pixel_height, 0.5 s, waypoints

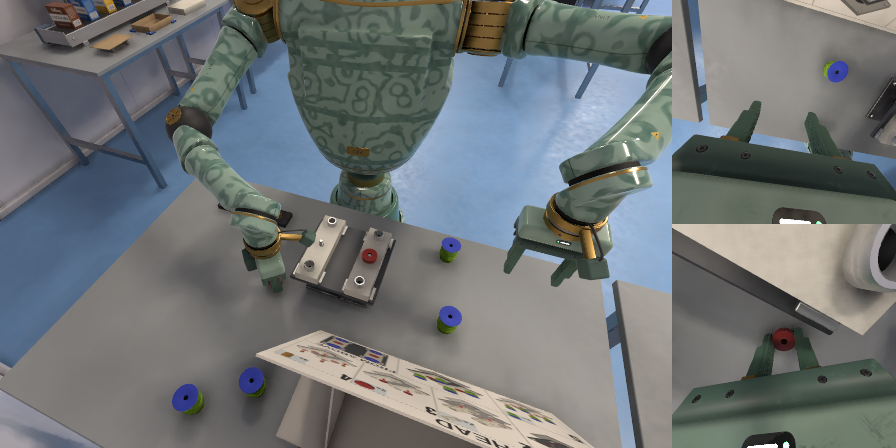R -149 640 393, 0 100 -1, 34 -1 -94, 28. L 314 488 309, 1 100 -1, -93 1 36, 62. Base. Camera 655, -2 76 65, 100 3 0

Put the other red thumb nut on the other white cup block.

R276251108501447501484 L532270168
